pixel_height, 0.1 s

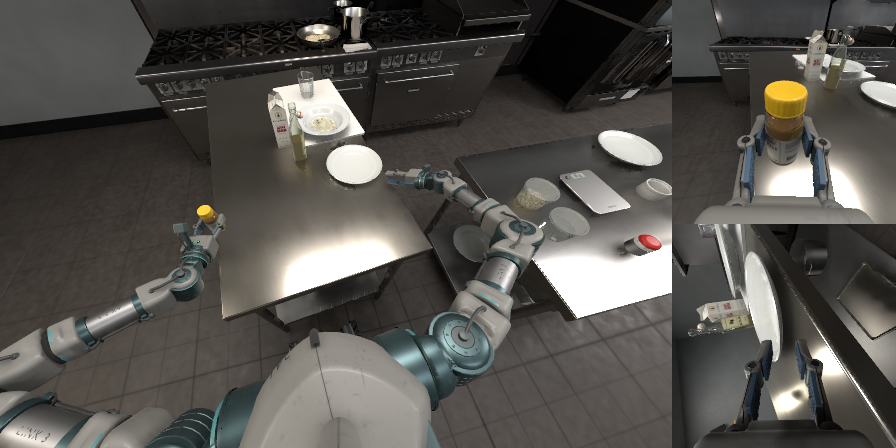R 231 705 675, -72 44 53, 34 90 -28, 30. L -381 580 378, -8 21 97, 100 1 8, 41. Base. Head -18 58. Camera 751, 0 85 53, 100 0 0

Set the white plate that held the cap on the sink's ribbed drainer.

R389176046500501500497 L211219172500500500488
